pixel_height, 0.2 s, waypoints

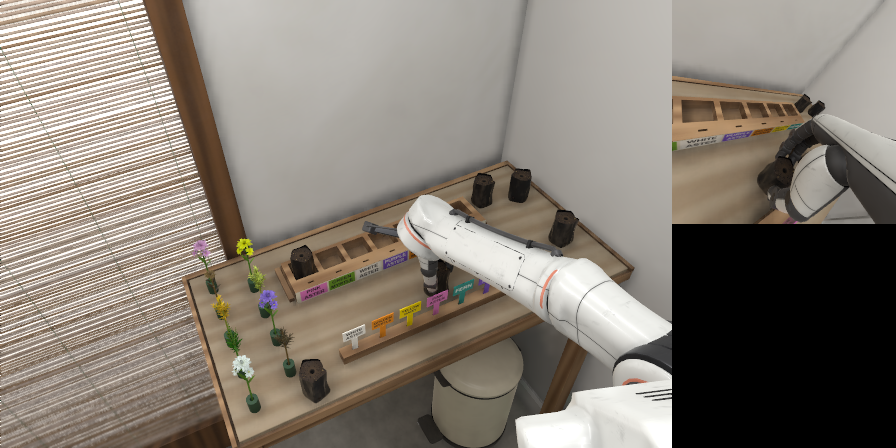R 146 841 728, 1 100 0, 45 0 89, 41, tips 21 34 176, 34 98 178, 8 96 178, -14 58 82, -30 58 75. Base. Camera 918, -5 68 73, 100 8 0

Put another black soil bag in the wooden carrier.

R432262110500495500485t501509498i499495499m500496499r499502498l500500499 B500500500
